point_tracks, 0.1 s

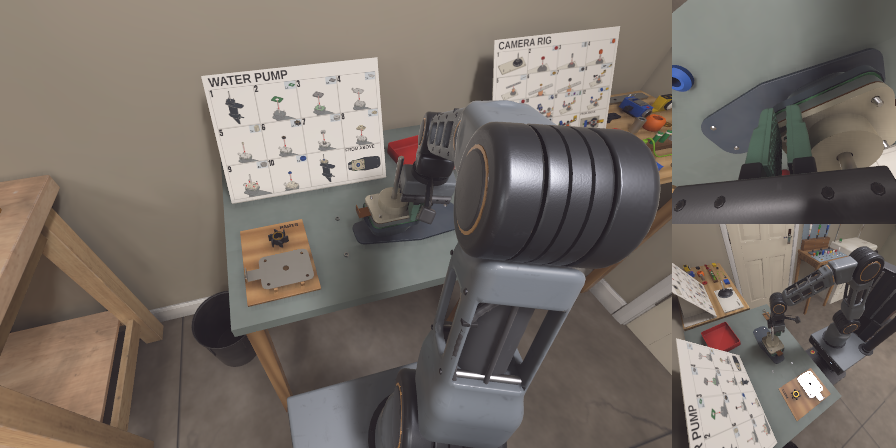R 172 -28 683, -4 65 76, -100 -5 -1, 9. Base. Head -14 49. Camera 590, 0 -66 -75
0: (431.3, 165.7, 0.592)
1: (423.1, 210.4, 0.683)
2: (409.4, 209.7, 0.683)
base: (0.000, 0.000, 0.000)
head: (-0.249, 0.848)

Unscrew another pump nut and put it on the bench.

0: (432.6, 165.4, 0.593)
1: (422.4, 209.5, 0.685)
2: (413.1, 209.9, 0.683)
